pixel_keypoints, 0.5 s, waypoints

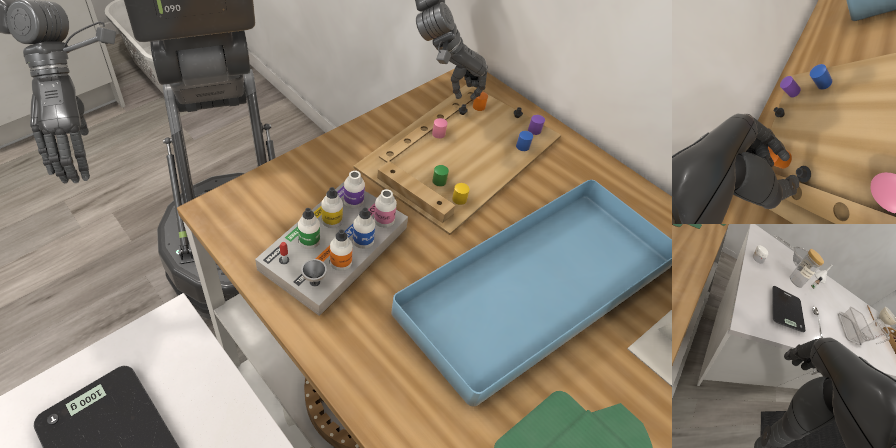R -449 -128 1099, -1 64 77, 22 75 -62, 96, tips 15 -12 123, 21 106 124, 4 106 125, -13 107 122, -28 104 102. L 335 -333 1593, -1 64 77, -100 -5 4, 10, tips 15 -29 124, 15 -65 125, 6 -44 74, -10 -40 66, -21 -39 59. Base. Camera 1081, 0 -64 -77

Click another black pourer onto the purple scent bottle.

R225310500 L635261513622317513631318513t500499500i500501500m500500500r500500500l500500500 B500500500
